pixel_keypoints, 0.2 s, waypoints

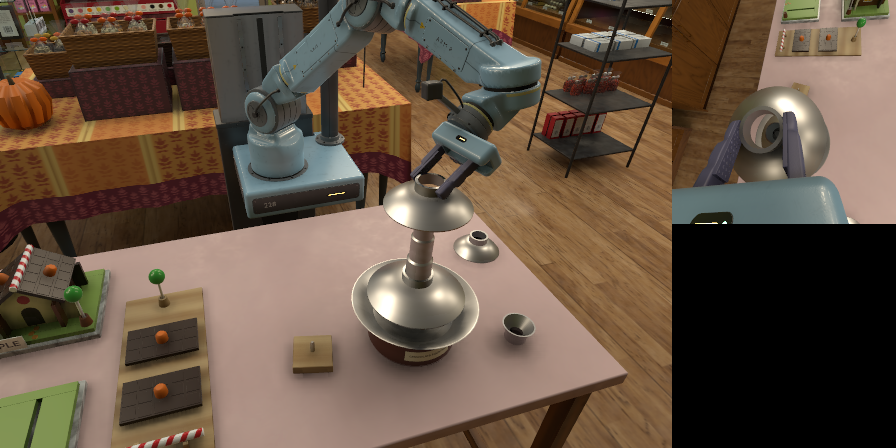R 129 -74 688, -70 72 -1, -53 -50 69, 45. Base. Camera 676, 0 -81 -59

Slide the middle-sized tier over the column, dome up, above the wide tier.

R639341501596438505572414496 B500500500
